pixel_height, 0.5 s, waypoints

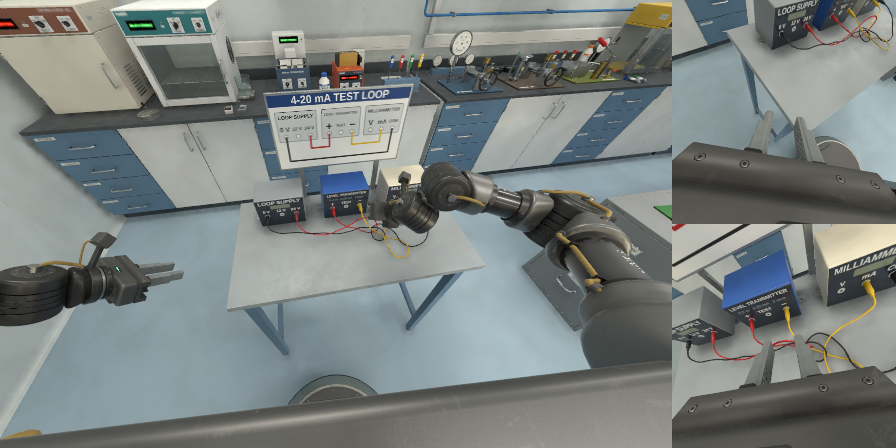R 122 492 480, -24 68 70, 97 15 18, 30. L -396 487 267, 41 71 58, 82 0 -57, 30. Head -5 49. Camera 658, 0 76 65, 100 0 0

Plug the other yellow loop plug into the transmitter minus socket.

R379210184499500497500 L171270171 E500500
